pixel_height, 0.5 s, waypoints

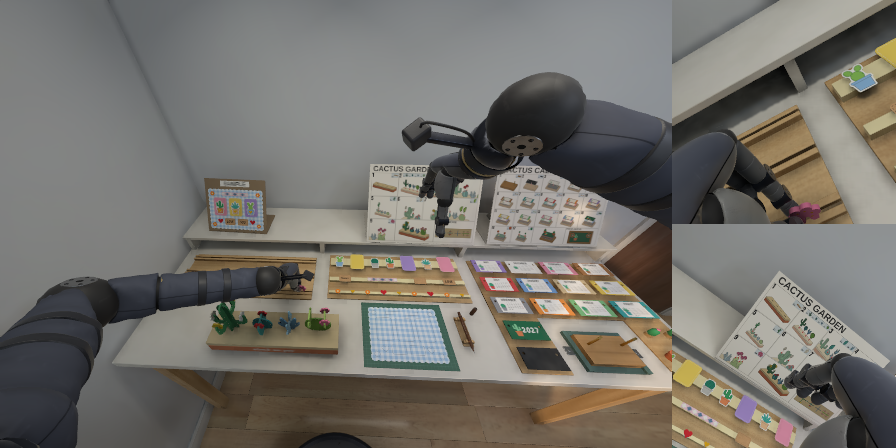R 184 261 339, 0 100 0, 8 0 100, 96, tips 15 -12 123, 21 106 124, 4 106 125, -13 107 122, -28 104 102. L -128 663 434, 18 98 1, 2 1 -100, 0, tips 15 -38 124, 17 -53 126, 7 -43 68, -10 -40 61, -21 -39 55. Base. Head 5 41. Camera 728, 0 66 75, 100 0 0

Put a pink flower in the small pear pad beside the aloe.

R431209467 L300291152506497502500t501493498i500506498m500499498r499498498l500499499 B500500500 E501501
